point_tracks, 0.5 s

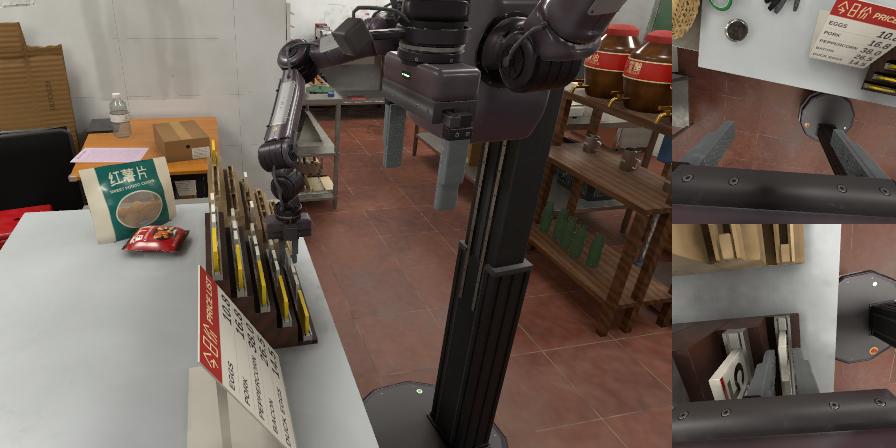R -124 90 1306, -3 89 46, 97 -8 22, 19. L 87 -53 539, -3 89 46, -34 -44 83, 110. Base. Camera 743, 3 -89 -46
0: (287.2, 216.4, 1.251)
1: (280.2, 258.1, 1.302)
2: (295.0, 256.7, 1.310)
10: (429.0, 58.9, 0.484)
11: (390.1, 154.5, 0.593)
12: (447.4, 198.4, 0.485)
base: (0.000, 0.000, 0.000)

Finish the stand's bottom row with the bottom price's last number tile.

0: (287.5, 204.2, 1.235)
1: (280.4, 246.9, 1.285)
2: (295.3, 245.6, 1.294)
10: (429.3, 58.6, 0.484)
11: (390.2, 154.4, 0.593)
12: (447.6, 198.1, 0.485)
